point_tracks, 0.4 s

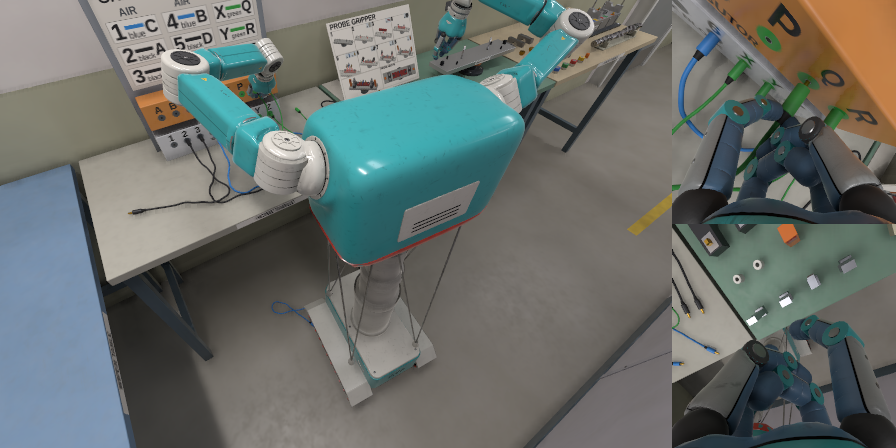R 341 -559 1065, -16 50 85, 71 66 -25, 0, tips 0 18 95, 15 0 123, 0 -16 67, -15 0 123. L -264 -445 1110, -33 13 93, -45 -89 -3, 0, tips 0 -18 95, 11 0 121, 0 16 67, -5 0 120. Base. Camera 1597, 1 -62 -78
0: (455.8, 15.5, 0.963)
1: (436.0, 52.0, 1.068)
2: (440.8, 55.2, 1.063)
3: (0.000, 0.018, 0.095)
4: (0.015, 0.000, 0.123)
5: (0.000, -0.016, 0.067)
6: (-0.015, 0.000, 0.123)
10: (262.5, 74.0, 0.998)
11: (257.0, 91.0, 1.110)
12: (259.6, 96.3, 1.111)
13: (0.000, -0.018, 0.095)
14: (0.011, 0.000, 0.121)
15: (0.000, 0.016, 0.067)
16: (-0.005, 0.000, 0.120)
base: (0.000, 0.000, 0.000)

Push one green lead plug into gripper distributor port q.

3: (0.000, 0.023, 0.084)
5: (0.000, -0.016, 0.075)
10: (260.4, 72.8, 1.006)
11: (255.1, 89.7, 1.118)
12: (257.7, 95.0, 1.118)
13: (0.000, -0.024, 0.085)
14: (-0.003, 0.000, 0.113)
15: (0.000, 0.017, 0.076)
16: (0.008, 0.000, 0.111)
